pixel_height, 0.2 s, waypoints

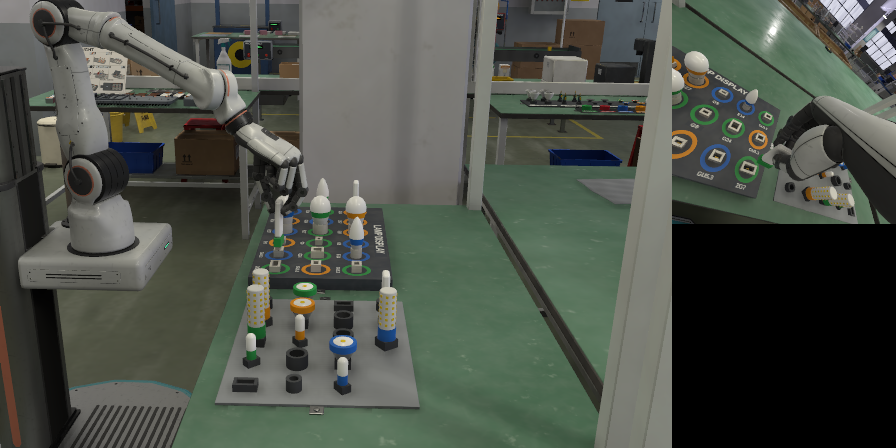R -121 479 1533, 0 100 -2, 99 0 -15, 9, tips 21 51 176, 33 81 178, 9 82 177, -14 61 79, -31 59 72. Base. Camera 662, 0 32 95, 100 -1 0

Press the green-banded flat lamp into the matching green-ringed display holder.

R274210166502487500491t502520493i498488496m499490495r500500500l501500500 B500500500
